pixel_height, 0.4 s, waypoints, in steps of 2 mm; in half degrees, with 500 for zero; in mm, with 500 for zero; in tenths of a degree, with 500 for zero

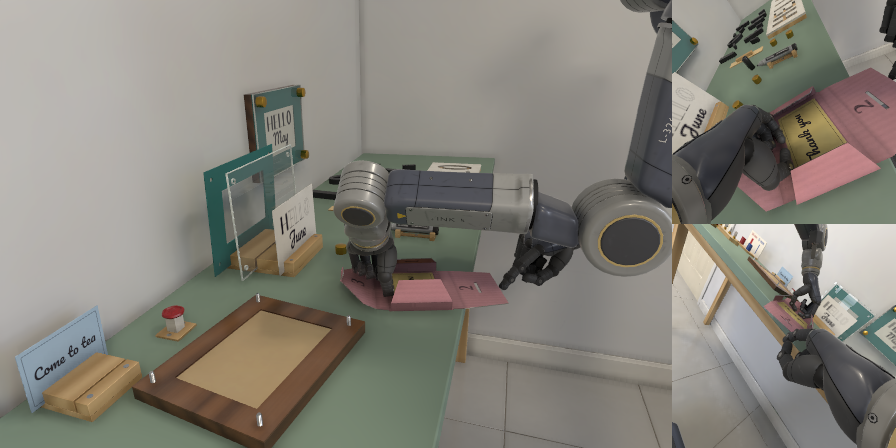R 324 415 744, -40 91 -9, -89 -41 -22, 0, tips 33 78 95, 28 109 122, 6 40 64, -10 38 58, -22 38 55. L 73 383 697, 14 99 -1, -2 0 -100, 1, tips 17 -35 107, 19 -58 108, 6 -43 74, -10 -40 67, -21 -39 60. Base. Camera 1201, -1 35 94, 100 4 0

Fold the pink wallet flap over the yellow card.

R518284397500500498500t500500500m500500500r500499500l500500500 L388293406499500500503t501500500i498495504m500500500r500500500l500500500
